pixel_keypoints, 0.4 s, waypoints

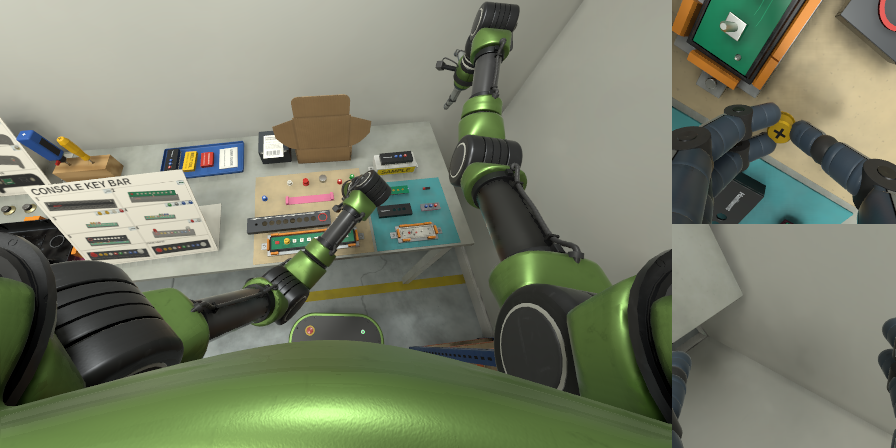R 374 -456 799, 14 -33 94, 14 -93 -34, 126, tips 0 -75 146, 12 74 147, -12 74 147. L 60 -37 878, 3 47 88, -60 -70 39, 7, tips 0 12 144, 12 -11 147, -12 -12 146. Camera 835, 0 -43 -90

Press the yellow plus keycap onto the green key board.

R629271499609322499623245499t500500500i500500500m500500500 L462476434468502439470508442t500488495i500510495m500509496
